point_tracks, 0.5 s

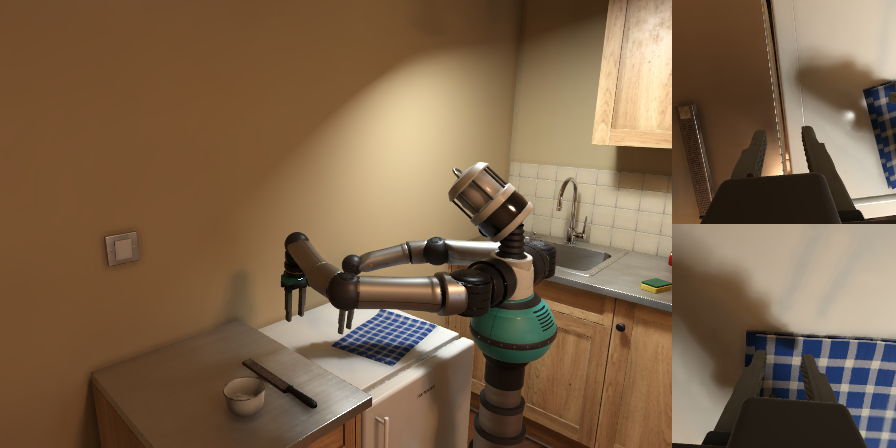R 30 347 1607, -10 94 31, 60 -19 78, 35. L -122 268 1424, -6 93 37, 74 -20 64, 35. Camera 779, 0 -97 -24
0: (347.8, 294.6, 1.569)
1: (339.0, 329.8, 1.585)
2: (348.6, 323.9, 1.628)
10: (295.1, 277.7, 1.380)
11: (301.2, 310.6, 1.442)
12: (286.4, 316.6, 1.407)

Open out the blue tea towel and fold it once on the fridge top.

0: (346.4, 303.6, 1.580)
1: (337.7, 338.5, 1.596)
2: (347.1, 332.4, 1.639)
10: (295.0, 277.7, 1.380)
11: (301.1, 310.6, 1.442)
12: (286.3, 316.6, 1.407)
